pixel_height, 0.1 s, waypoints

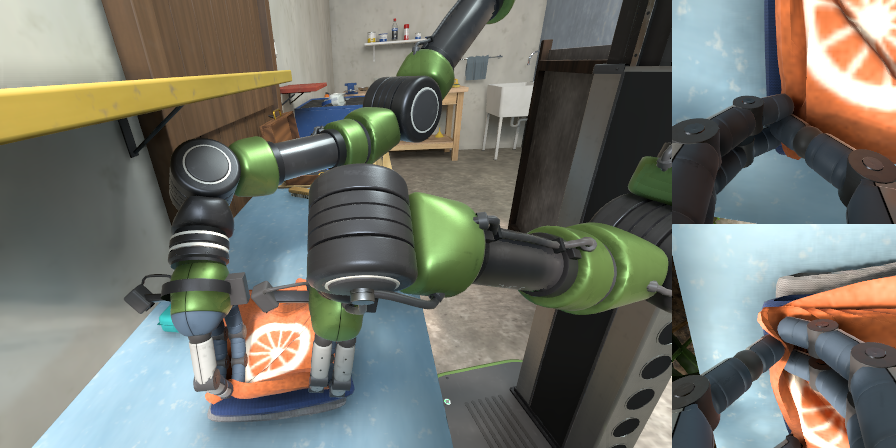R -150 322 270, 4 99 -12, -4 12 99, 0, tips 0 -8 146, 12 5 147, -12 5 147. L -33 326 273, -18 98 -1, -4 0 100, 0, tips 0 0 143, 12 -3 146, -12 -8 146. Base. Camera 389, -3 43 90, 100 6 0

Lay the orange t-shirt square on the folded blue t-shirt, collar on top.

R226381065498500499500t500525485i500481490m500480490 L325374064500500500500t500482489i500516492m500518491 B500499500
